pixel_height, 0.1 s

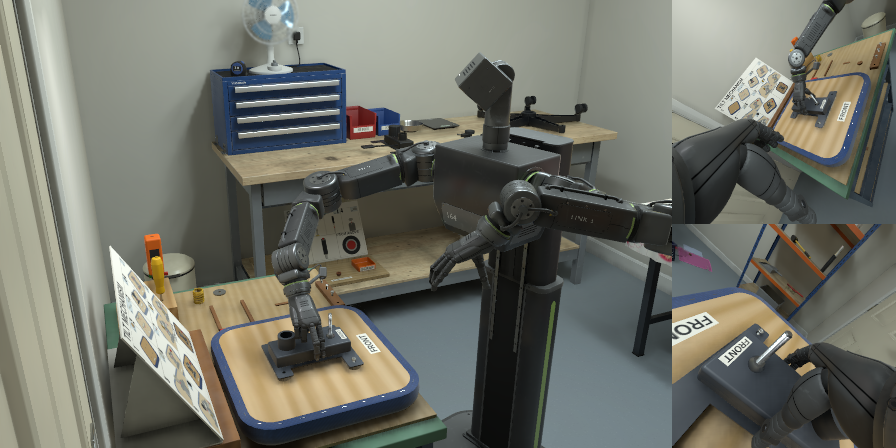R -66 790 1259, 2 100 0, 36 -1 -93, 81, tips 13 -11 103, 20 89 104, 5 89 105, -8 35 52, -18 34 48. L 236 560 1104, 0 100 0, 99 0 -14, 81, tips 13 10 103, 18 -89 104, 3 -90 105, -11 -90 102, -24 -88 86. Base. Camera 890, 0 36 93, 100 1 0

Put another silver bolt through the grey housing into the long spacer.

R311343100t500499500i500500500m500501500r500499503l500500500 L459282330 B500500500
